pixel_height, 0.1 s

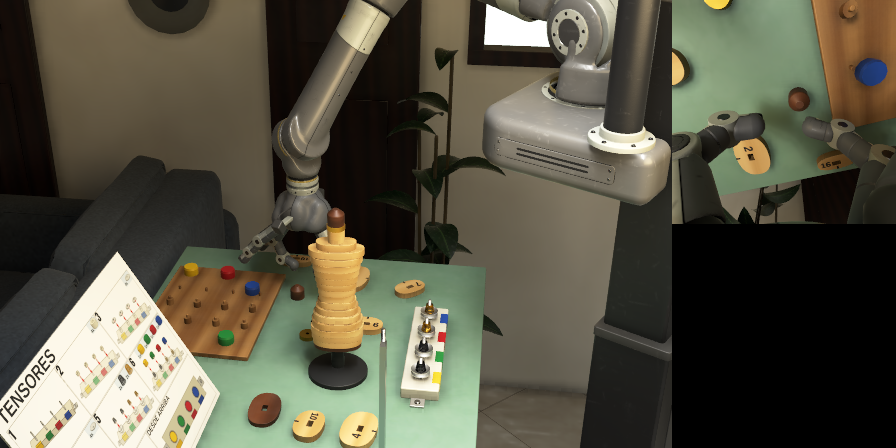R -70 918 1608, 1 100 -1, -86 1 51, 36, tips 0 -31 158, 30 124 157, 0 28 160, -30 125 157. Base. Camera 981, -1 45 89, 100 1 0

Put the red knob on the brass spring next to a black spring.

R281265062501501501499t500500500m500500500r500500501 B500500500
